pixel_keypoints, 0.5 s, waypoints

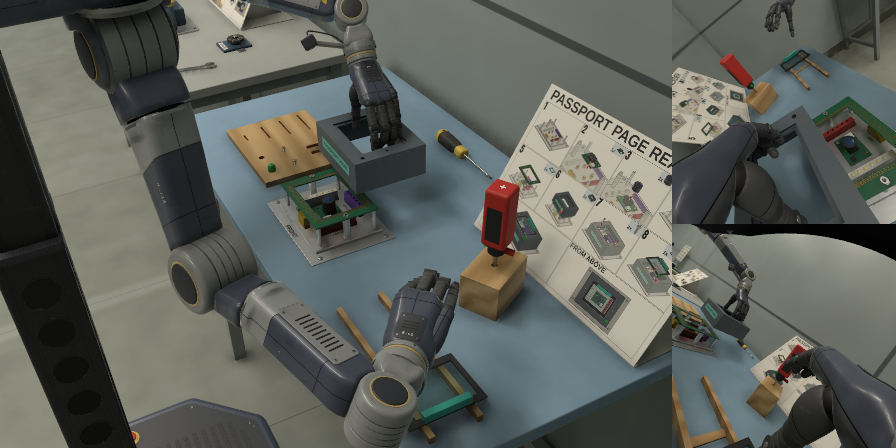R 111 136 982, 26 22 94, 21 -96 17, 96, tips 15 -12 123, 21 106 124, 4 106 125, -13 107 122, -28 104 102. L 58 -178 1423, -3 84 54, -42 -50 75, 85, tips 11 3 125, 23 -102 123, 4 -90 125, -13 -102 122, -28 -104 102. Base. Camera 845, -6 -81 -59

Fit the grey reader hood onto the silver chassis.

R560634497568710498585585497t500500500 L529277497513346501539381494t501518494i501491497m500500500r498490497l500500500 B499500500
